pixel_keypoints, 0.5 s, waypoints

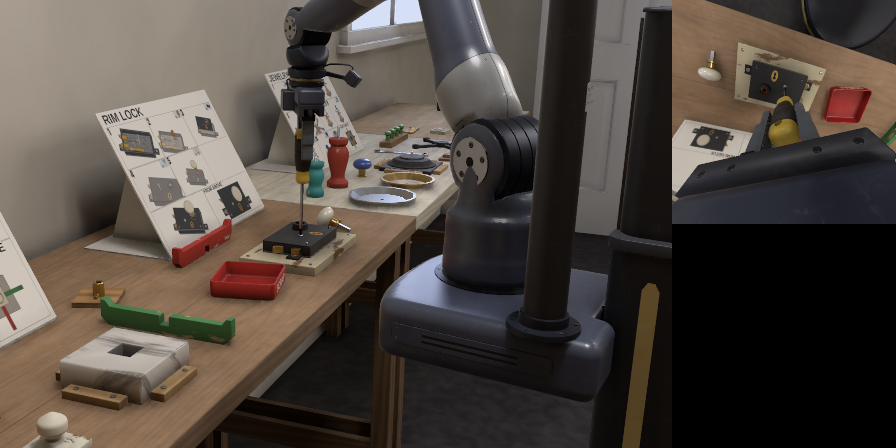R -57 -134 1576, -3 96 28, 21 28 -94, 33. Base. Camera 1266, 2 -96 -27

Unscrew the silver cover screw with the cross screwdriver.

R468290502463387490471389514
